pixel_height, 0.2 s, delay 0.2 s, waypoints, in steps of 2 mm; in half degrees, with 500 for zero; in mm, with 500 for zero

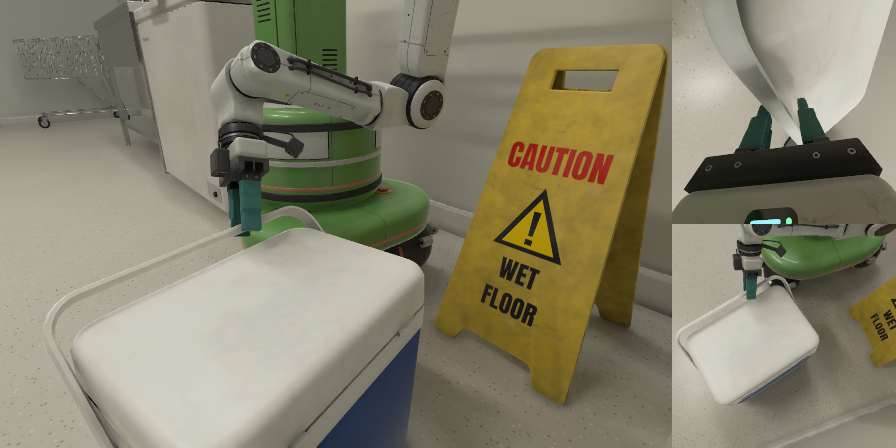R -141 223 516, 8 83 -55, 55 -50 -67, 38. Camera 591, -1 40 92, 100 2 0

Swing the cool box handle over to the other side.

R226264146467511481499
